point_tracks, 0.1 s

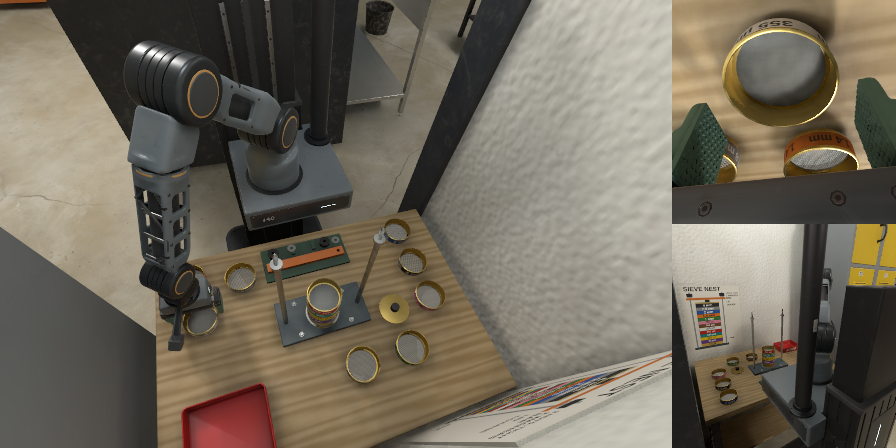R -330 203 746, -8 57 82, -95 20 -23, 94. Base. Camera 807, 8 -57 -82
0: (179.3, 288.7, 0.648)
1: (220.8, 302.5, 0.759)
2: (170.1, 315.0, 0.733)
base: (0.000, 0.000, 0.000)

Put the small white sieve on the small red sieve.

0: (182.6, 295.5, 0.657)
1: (222.9, 308.4, 0.768)
2: (172.8, 320.9, 0.742)
